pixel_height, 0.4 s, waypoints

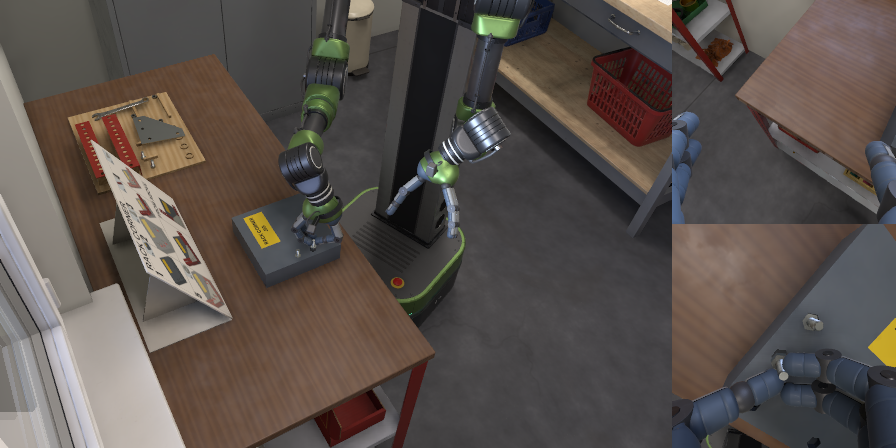R -3 1154 978, -16 99 -4, -96 -14 25, 0, tips 0 -9 129, 12 8 131, -12 4 130. L 232 1016 934, -26 77 -59, -85 11 52, 126, tips 0 75 145, 12 -74 147, -12 -74 147. Base. Camera 1229, 3 74 67, 100 -4 0

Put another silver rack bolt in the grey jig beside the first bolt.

R312241074500501500501t500502499i500496498m500500500 L421219214 B500500500
